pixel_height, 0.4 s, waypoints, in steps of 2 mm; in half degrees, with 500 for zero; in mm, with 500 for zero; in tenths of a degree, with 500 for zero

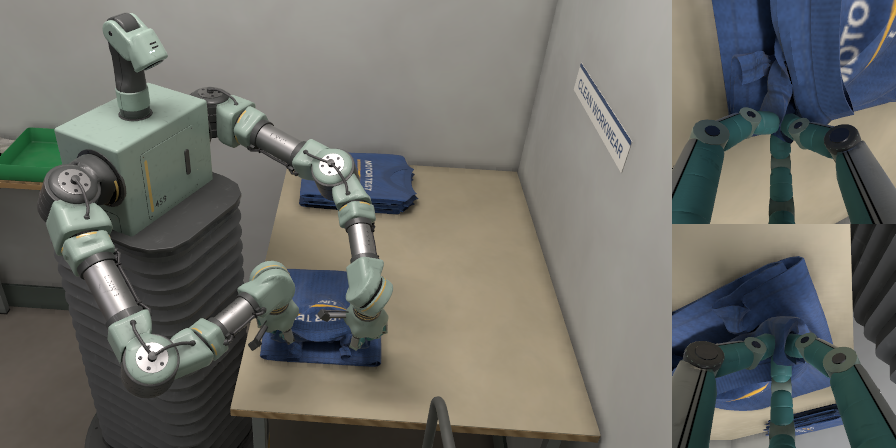R -88 1070 1076, 2 91 41, -56 -33 76, 4, tips 0 -14 144, 6 1 147, -10 3 146. L 104 1069 1063, 3 91 41, -51 -34 79, 3, tips 0 4 146, 10 -7 144, -8 -9 147. Base. Camera 1936, 2 58 81, 100 -4 0

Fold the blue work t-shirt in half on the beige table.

R278331431501500500522t500521488i467483471m532484473 L363337431501500499525t500474482i474516480m532522471 B500500500
